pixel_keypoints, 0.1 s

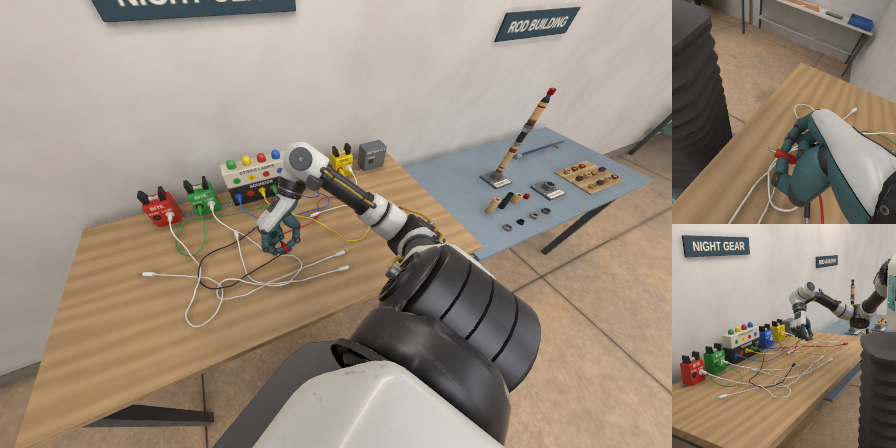R -124 66 581, 19 85 49, -85 39 -35, 1, tips 18 34 106, 19 56 108, 6 45 63, -10 43 56, -22 42 51. Base. Head -51 49. Camera 627, 1 -65 -76

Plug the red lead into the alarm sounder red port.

R432475500451537498446540502t500504498i501495498m500500500r500500500l500500500 B535548491
